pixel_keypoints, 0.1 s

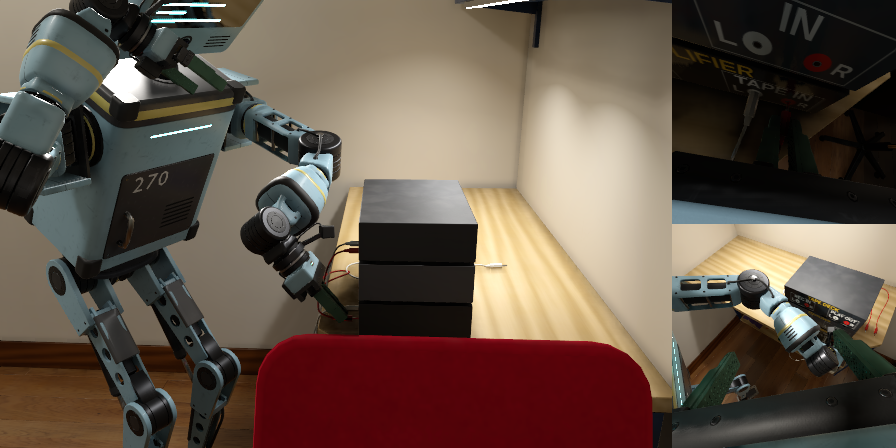R -235 -247 1078, 67 47 58, 59 13 -79, 110. L 8 167 1136, 66 74 14, -7 24 -97, 11. Base. Camera 551, -1 -95 -32

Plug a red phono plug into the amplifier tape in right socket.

R311227500 L463561500506635504506629495 B500500500
